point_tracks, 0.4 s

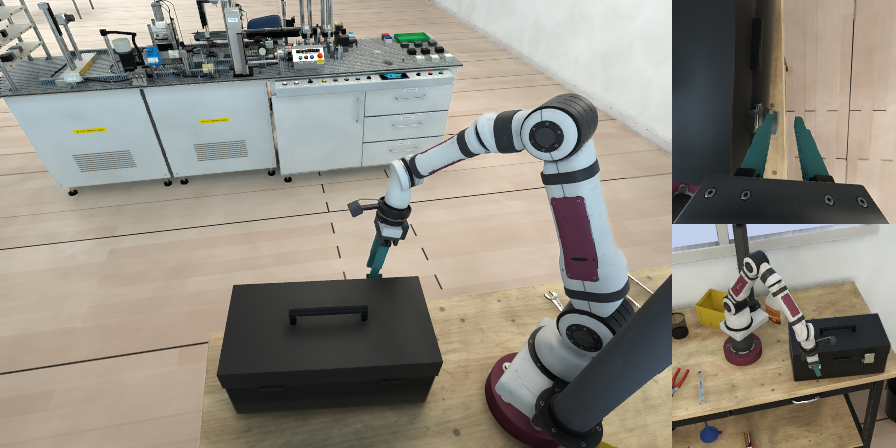R 83 100 842, -21 81 54, -6 -56 83, 30. Camera 775, 0 -74 -67
0: (386.9, 224.3, 0.778)
1: (373.1, 274.9, 0.822)
2: (370.1, 260.3, 0.863)

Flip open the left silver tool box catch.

0: (385.1, 230.2, 0.801)
1: (371.8, 279.0, 0.846)
2: (368.9, 264.5, 0.887)
